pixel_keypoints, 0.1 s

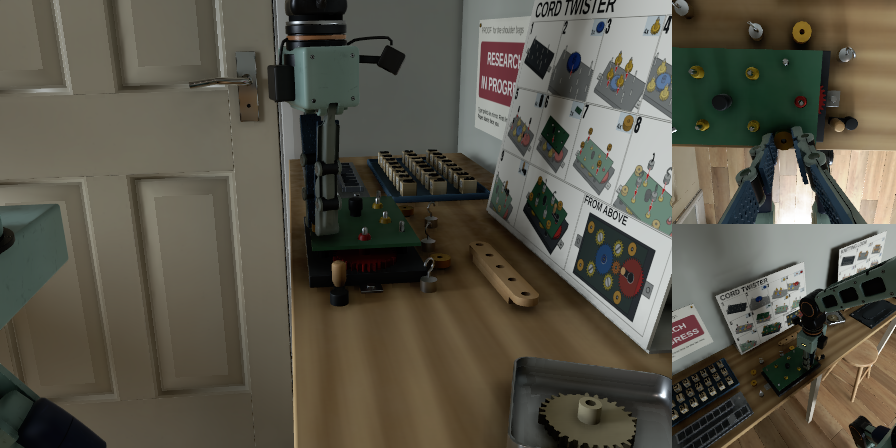R -17 -13 685, 2 95 31, 36 28 -89, 22. Base. Camera 261, -2 -95 -30

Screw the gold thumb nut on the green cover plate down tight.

R483323499489475495484487504 B500500500
